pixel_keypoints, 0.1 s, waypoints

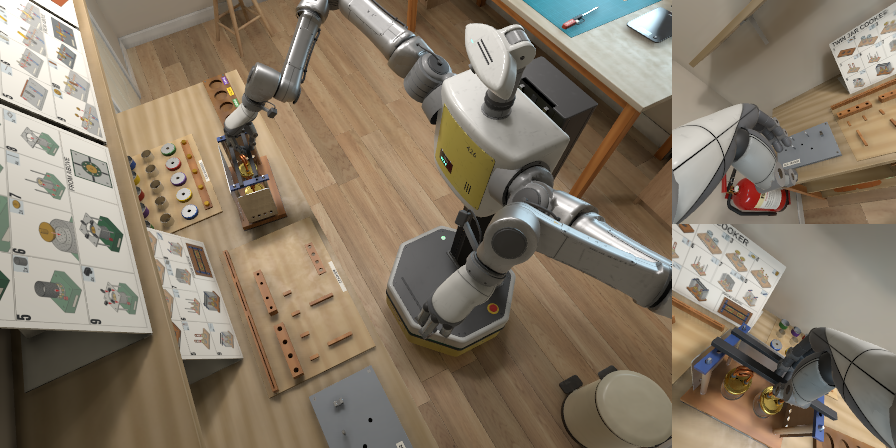R -274 -234 1322, 10 53 84, -94 32 -9, 7, tips 17 39 134, 26 62 136, 7 62 135, -11 47 60. L 198 176 820, 8 51 85, 76 -59 28, 35, tips 14 -25 134, 26 -77 136, 7 -77 135, -11 -43 71. Base. Camera 2061, -8 -51 -85

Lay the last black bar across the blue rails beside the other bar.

R399345504414386504408389504t500517494i498490496m500494497r500500500 L611601500611624499593649501t499500500i500501500r500500500 B500500500
